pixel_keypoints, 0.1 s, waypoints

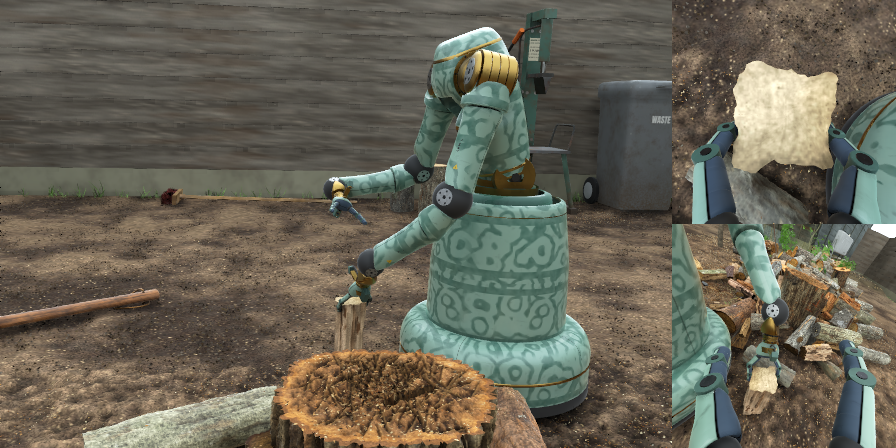R 32 -20 1618, 20 46 -87, -87 -32 -37, 83, tips 0 -50 96, 0 49 97. L 40 212 1578, -25 70 67, 91 -6 41, 56, tips 0 34 97, 0 -33 97. Camera 727, 2 -98 -20

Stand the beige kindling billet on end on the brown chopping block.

R502458500528496500494477500 L529531483527578482505582485t500463488i500549474
